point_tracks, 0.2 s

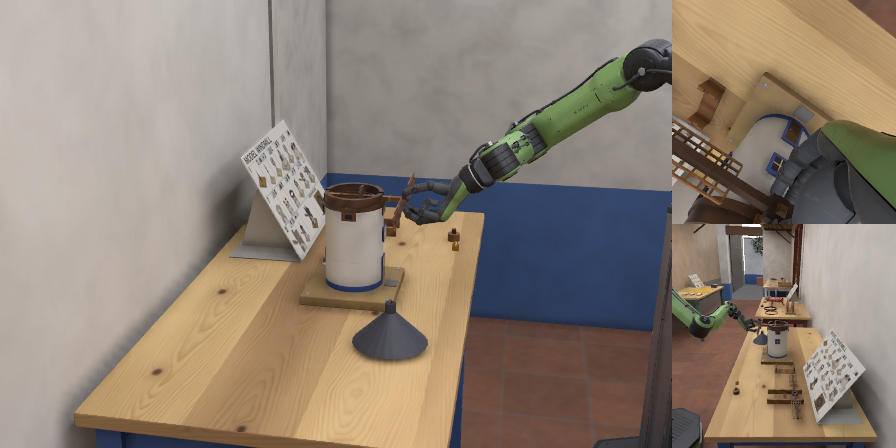R 160 -54 1975, -98 -8 20, -1 95 32, 19, tips 15 30 124, 24 64 125, 7 64 125, -11 43 55. Base. Camera 1643, 0 -94 -34
0: (461.5, 202.8, 1.951)
1: (407.4, 190.4, 1.968)
2: (406.8, 207.2, 1.981)
3: (0.015, 0.030, 0.124)
4: (0.024, 0.064, 0.125)
5: (0.007, 0.064, 0.125)
6: (-0.011, 0.043, 0.055)
base: (0.000, 0.000, 0.000)

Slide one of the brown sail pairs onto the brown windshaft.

0: (457.4, 202.9, 1.953)
1: (403.3, 193.5, 1.973)
2: (402.9, 203.8, 1.980)
3: (0.017, 0.046, 0.120)
4: (0.023, 0.055, 0.122)
5: (0.006, 0.057, 0.122)
6: (-0.010, 0.043, 0.056)
